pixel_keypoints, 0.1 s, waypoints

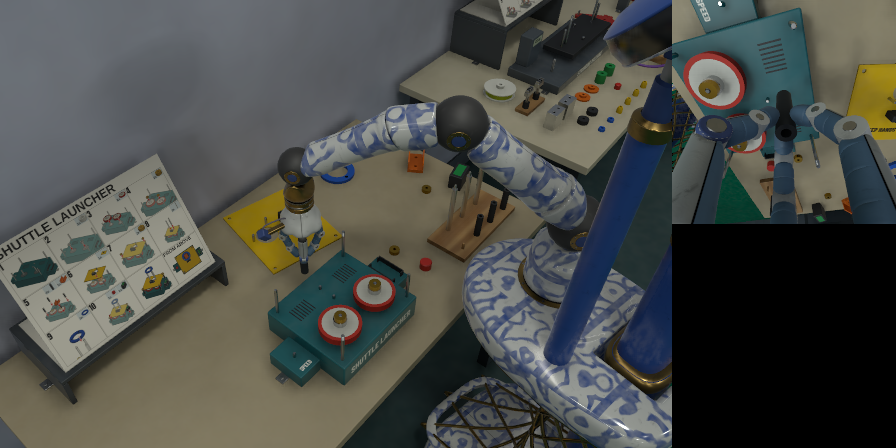R -72 65 1428, 2 70 71, -10 -71 70, 11, tips 0 -13 146, 13 7 147, -12 6 146. Base. Camera 2022, 0 -71 -70

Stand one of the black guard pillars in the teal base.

R435504486439565490438556484t500512494i484490490m515494493 B500500500
